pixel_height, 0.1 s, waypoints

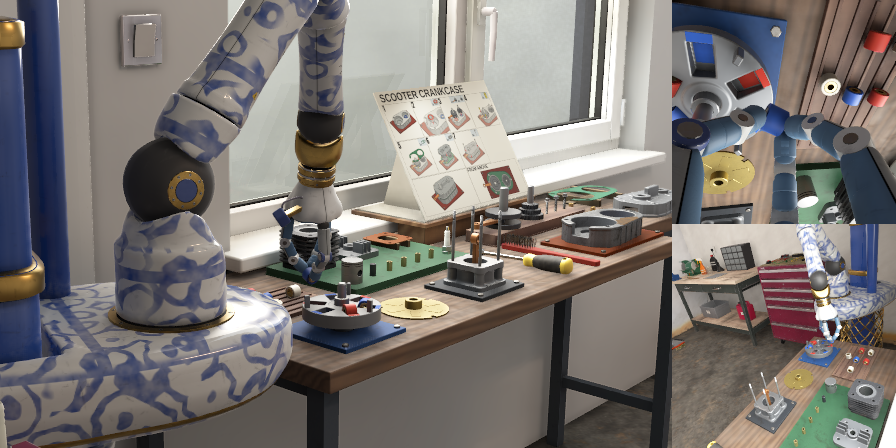R -39 471 1770, -7 98 20, -44 -21 87, 12, tips 0 -24 147, 7 5 146, -7 5 146. Base. Camera 567, 0 22 98, 100 -1 0

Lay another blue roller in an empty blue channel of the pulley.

R312268096499485489488t500510496i494493496m505494497 B500500500
